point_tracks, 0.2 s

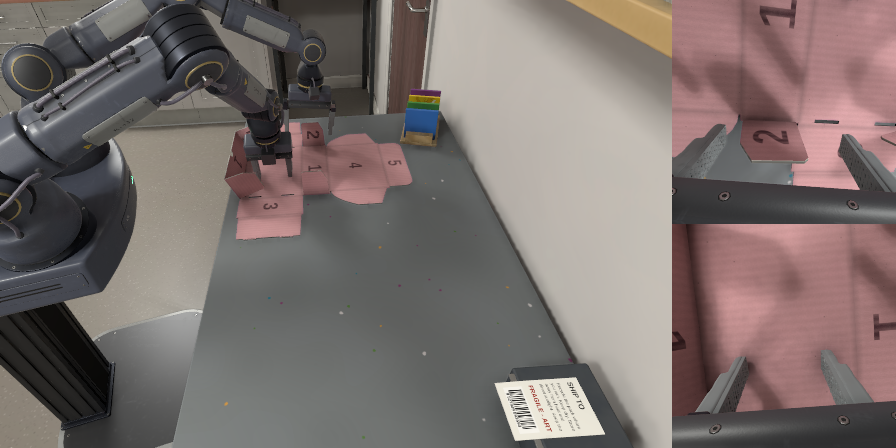R -161 -134 1082, 1 56 83, 100 -7 3, 70. L -77 -266 1166, -7 75 66, -100 -1 -10, 110. Base. Camera 629, -3 -75 -66
0: (266.2, 137.9, 0.983)
1: (255.8, 172.7, 1.081)
2: (290.4, 170.4, 1.083)
10: (309.0, 87.0, 1.087)
11: (284.4, 127.5, 1.160)
12: (330.7, 129.0, 1.173)
base: (0.000, 0.000, 0.000)

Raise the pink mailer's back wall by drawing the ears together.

0: (266.3, 143.3, 0.990)
1: (255.9, 177.6, 1.088)
2: (290.3, 175.4, 1.091)
10: (307.1, 87.3, 1.088)
11: (282.6, 127.8, 1.160)
12: (328.9, 129.3, 1.174)
